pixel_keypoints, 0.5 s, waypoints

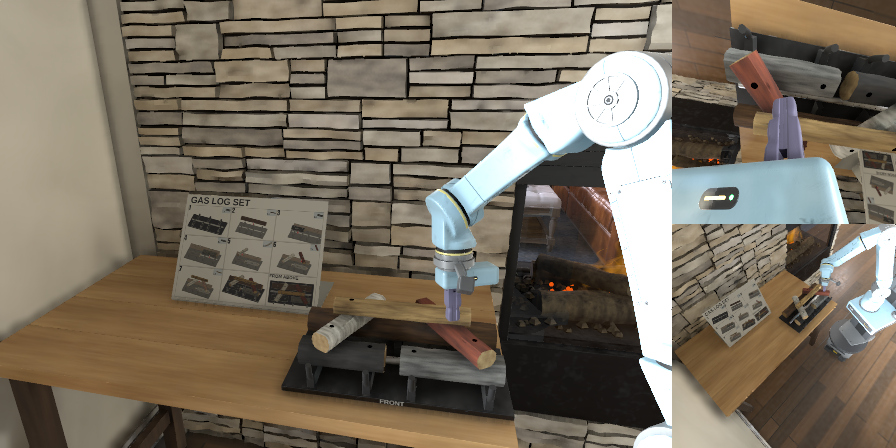R 212 161 819, 4 98 20, -98 8 -16, 0. Base. Camera 615, -2 -94 -33

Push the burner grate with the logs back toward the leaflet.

R649542526649643484634640498 B500500500
